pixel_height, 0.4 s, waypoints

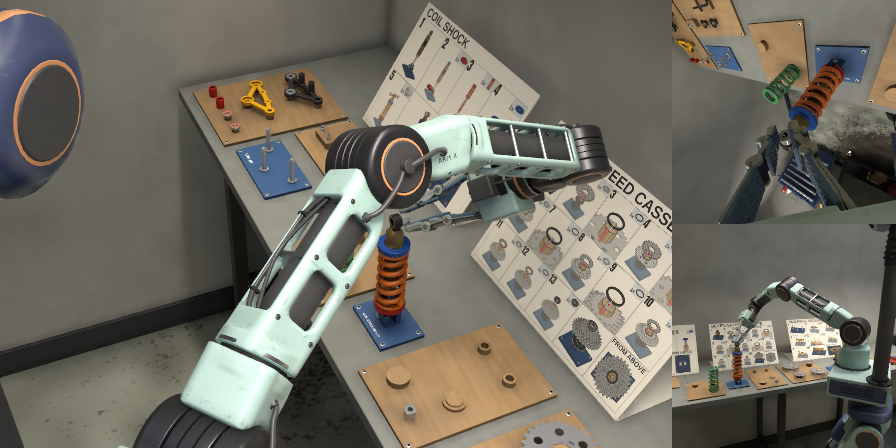R 136 826 1017, -73 62 30, 30 67 -68, 18. Base. Camera 1053, 1 64 77, 100 -1 0

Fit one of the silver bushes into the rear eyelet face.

R406217226499498501490 B500500500
